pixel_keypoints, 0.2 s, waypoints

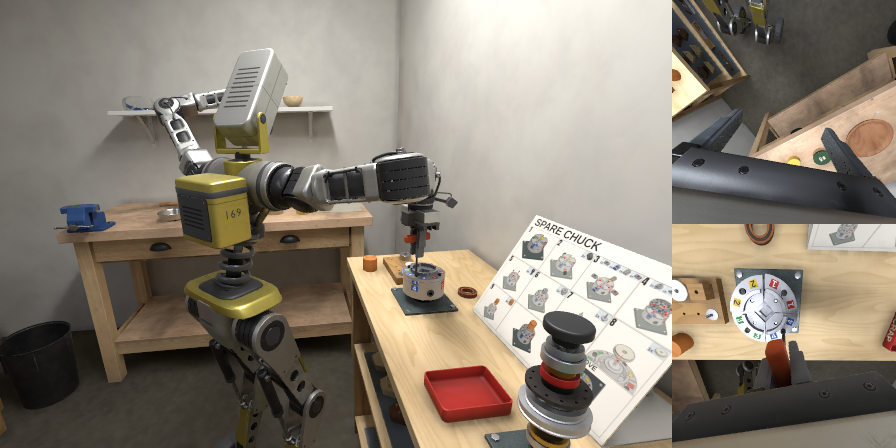R 217 74 935, -1 96 27, 35 25 -90, 15. L -318 -290 1359, 3 96 28, -78 -16 60, 110. Base. Camera 509, -3 -96 -28

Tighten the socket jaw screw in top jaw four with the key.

R583477502579540497580544511 L415340500408387500429389500 B500500500
